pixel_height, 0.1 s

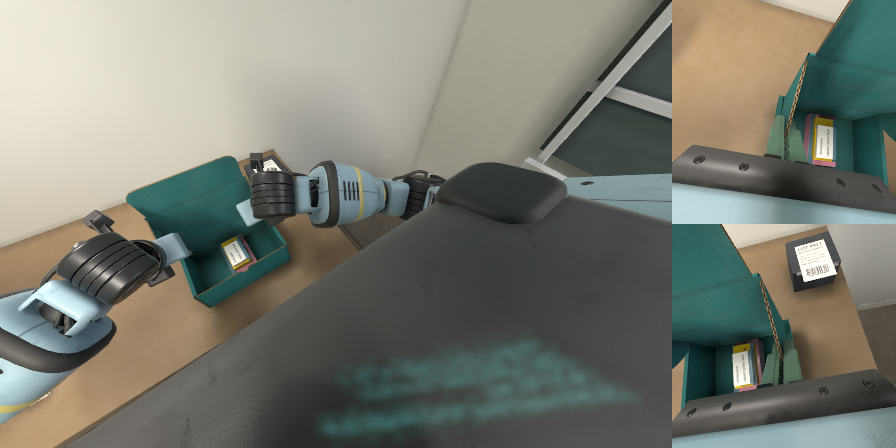R -182 427 364, -38 76 52, 80 0 60, 3. L -359 425 235, -36 78 52, 83 0 56, 2. Base. Camera 587, 0 80 60, 100 0 0

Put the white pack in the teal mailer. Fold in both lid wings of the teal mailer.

R262213153511510510501 L173256154509489504501 B500500500
